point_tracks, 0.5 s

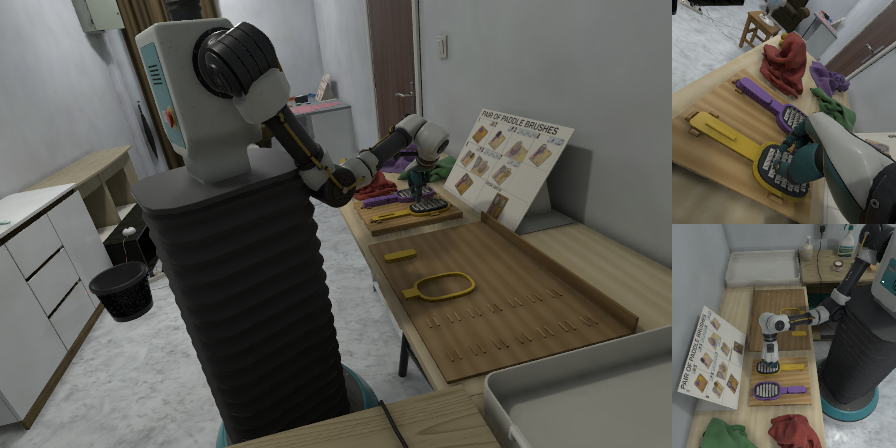R 248 -86 1157, 14 90 42, -18 -40 90, 4, tips 14 34 124, 15 61 126, 6 43 74, -10 40 67, -21 39 60. Base. Camera 525, -14 -89 -42
0: (413.2, 157.7, 1.106)
1: (416.5, 196.5, 1.146)
2: (413.7, 193.9, 1.168)
3: (0.014, 0.034, 0.124)
4: (0.015, 0.061, 0.126)
5: (0.006, 0.043, 0.074)
6: (-0.010, 0.040, 0.067)
7: (-0.021, 0.039, 0.060)
base: (0.000, 0.000, 0.000)

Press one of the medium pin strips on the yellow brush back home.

0: (416.1, 162.2, 1.113)
1: (419.3, 200.7, 1.153)
2: (416.4, 198.0, 1.175)
3: (0.015, 0.034, 0.124)
6: (-0.010, 0.041, 0.066)
